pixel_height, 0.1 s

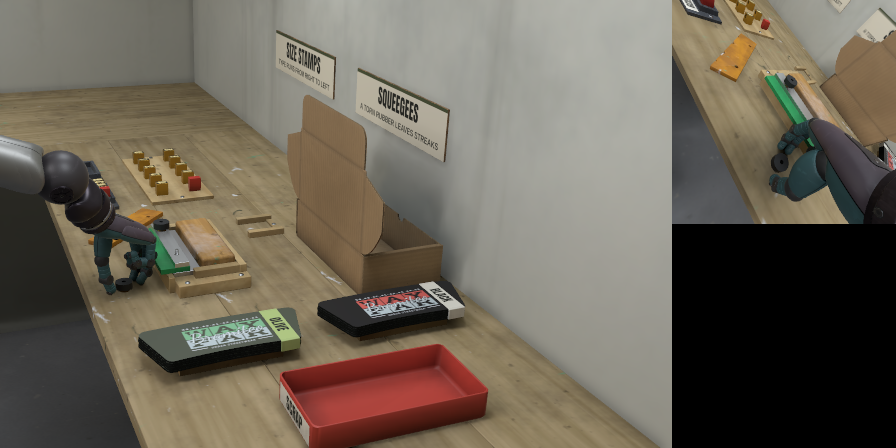R -318 614 1255, 0 100 0, 60 0 80, 39, tips 15 20 124, 24 74 125, 6 74 126, -10 40 66, -21 39 59. Base. Camera 631, 1 37 93, 100 -4 0

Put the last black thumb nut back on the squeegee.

R123280017500500500497t500503500i500498500m500498500r500500500l500500500 B500500500
